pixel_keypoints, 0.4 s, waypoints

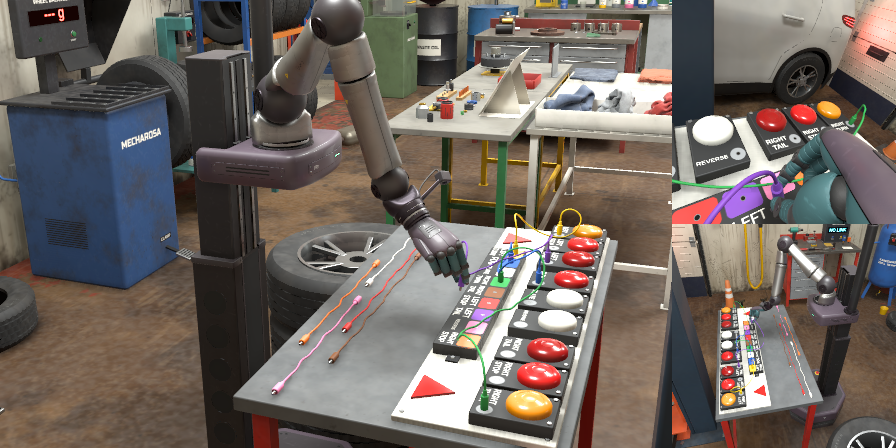R 249 106 1643, 41 84 34, 36 19 -91, 0, tips 12 37 124, 17 58 126, 7 45 63, -10 42 56, -22 42 51. Base. Camera 764, -2 -94 -33

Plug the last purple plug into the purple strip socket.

R600541497630597504635605501t504513496i501486495m500500501r500500500l500500500 B499500500
